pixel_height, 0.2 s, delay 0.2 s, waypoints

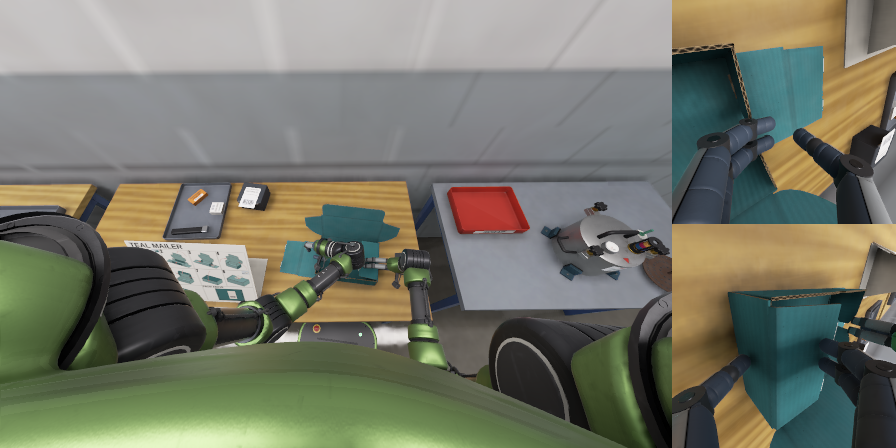R 156 903 277, -66 73 21, -74 -67 -2, 74, tips 0 -46 145, 12 46 146, -12 45 147. L -96 895 333, -45 87 21, -80 -49 34, 19, tips 0 19 145, 12 -18 146, -12 -18 147. Base. Camera 983, 0 89 46, 100 0 0

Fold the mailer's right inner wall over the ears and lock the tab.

R372266065498503485480t500511499i500490500m500494500 L312251085500501500504t500500500i500497502m500495501 B500500500
